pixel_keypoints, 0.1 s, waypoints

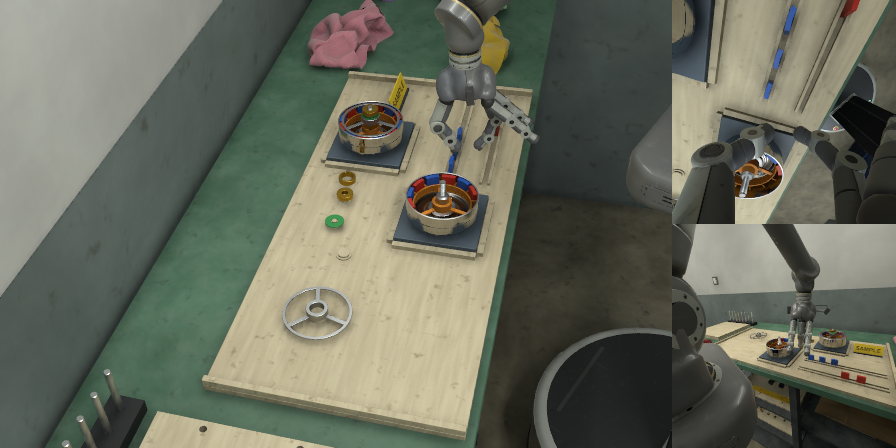R 261 -165 1735, 11 78 62, 99 -10 -6, 23, tips 0 -24 176, 30 124 157, 0 22 178, -30 125 157. Camera 1174, -6 -74 -67

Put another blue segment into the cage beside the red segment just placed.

R622259550611334552635335547t500500500i500499500m500500500r500500500
